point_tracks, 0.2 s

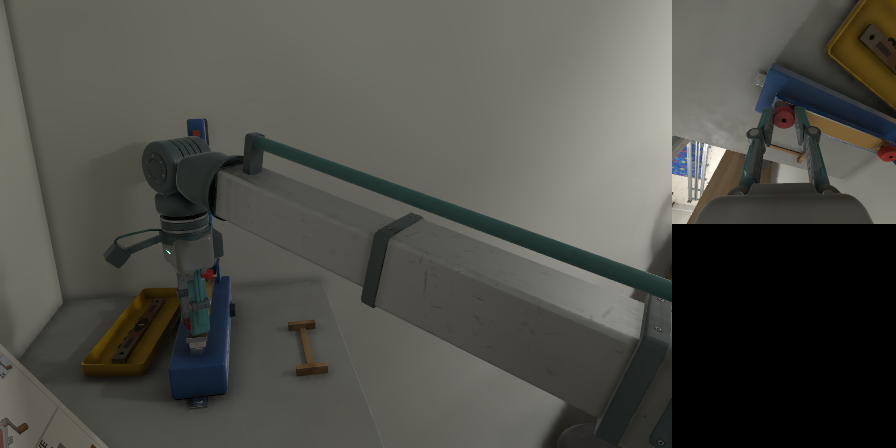R -207 138 708, 0 95 30, -59 -24 77, 27. Base. Camera 458, -1 -95 -30
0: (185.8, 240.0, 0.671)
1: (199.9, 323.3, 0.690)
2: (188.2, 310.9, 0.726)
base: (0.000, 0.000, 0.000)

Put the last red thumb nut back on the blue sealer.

0: (186.5, 240.7, 0.672)
1: (192.0, 323.6, 0.691)
2: (197.1, 311.8, 0.725)
